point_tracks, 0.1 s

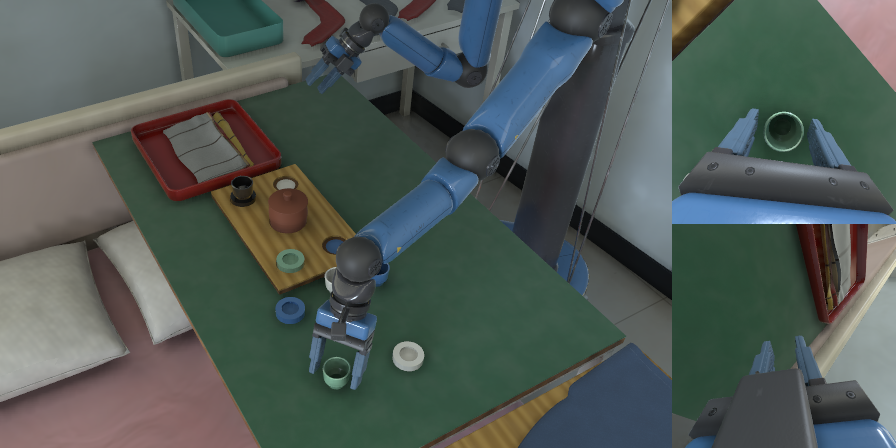R -51 -368 1904, -66 66 37, -71 -38 -60, 33. L 0 262 1287, -17 91 37, -91 -29 30, 69. Base. Camera 1097, 2 -74 -67
0: (346.1, 48.5, 1.860)
1: (322.8, 87.5, 1.919)
2: (308.3, 77.7, 1.888)
10: (346.7, 312.2, 1.243)
11: (312.1, 362.2, 1.301)
12: (358.0, 379.8, 1.274)
base: (0.000, 0.000, 0.000)

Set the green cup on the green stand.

10: (346.6, 312.1, 1.242)
11: (313.2, 362.7, 1.300)
12: (356.5, 379.3, 1.275)
